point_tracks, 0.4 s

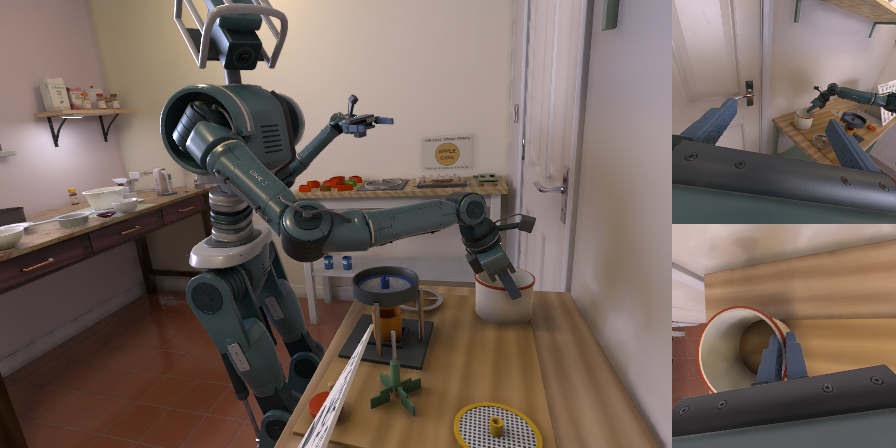R 357 134 783, 56 79 26, -12 39 -91, 7. L 135 -328 1288, 59 23 -78, -80 34 -50, 110. Base. Camera 454, -9 -96 -27
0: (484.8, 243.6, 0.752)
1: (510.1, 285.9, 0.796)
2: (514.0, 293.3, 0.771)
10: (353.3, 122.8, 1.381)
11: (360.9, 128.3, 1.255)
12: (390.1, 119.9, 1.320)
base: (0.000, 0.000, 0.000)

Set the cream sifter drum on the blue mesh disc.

0: (482.5, 231.8, 0.744)
1: (508.7, 276.2, 0.785)
2: (511.6, 281.5, 0.766)
